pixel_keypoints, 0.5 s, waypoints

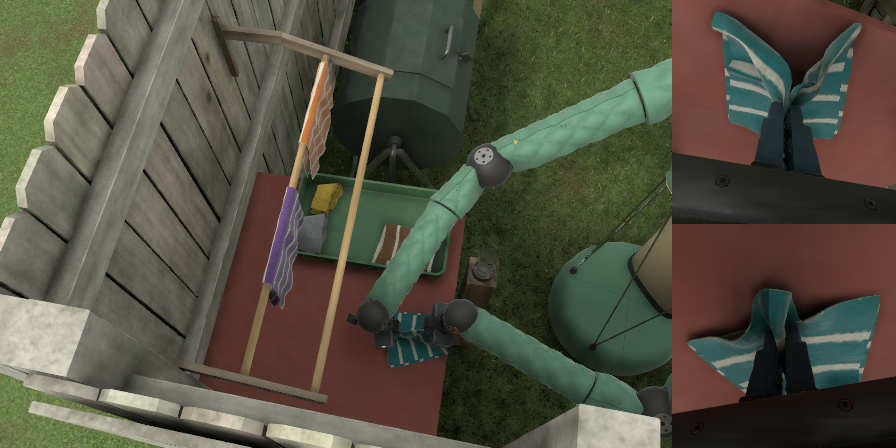R 164 325 1821, 32 41 85, 3 -91 42, 5. L 258 301 1760, -26 34 91, -13 92 -38, 4. Base. Camera 1820, -8 -41 -91

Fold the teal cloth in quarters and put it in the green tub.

R547642483552668485552651487 L608646497590662498591654496 B500500500
